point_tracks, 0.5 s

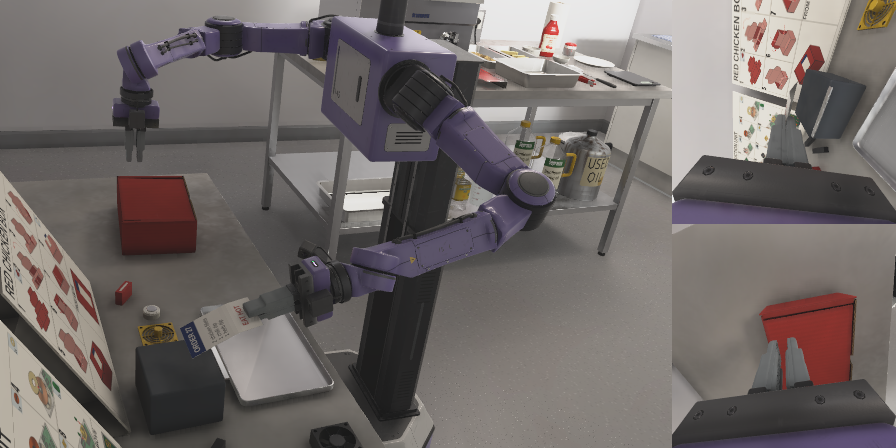R -449 -154 1580, -16 89 43, 94 0 34, 12. L -126 133 1081, -89 28 -35, 6 85 52, 0. Base. Camera 1603, 13 -89 -44
0: (135.2, 102.0, 1.528)
1: (125.8, 153.7, 1.574)
2: (140.6, 154.2, 1.585)
10: (323.1, 285.4, 1.123)
11: (253.1, 315.4, 1.086)
12: (251.4, 304.9, 1.076)
base: (0.000, 0.000, 0.000)

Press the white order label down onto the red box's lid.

0: (135.6, 102.0, 1.528)
1: (126.1, 153.6, 1.574)
2: (140.8, 154.2, 1.585)
10: (292.7, 260.5, 1.174)
11: (224.7, 288.7, 1.140)
12: (222.6, 278.7, 1.130)
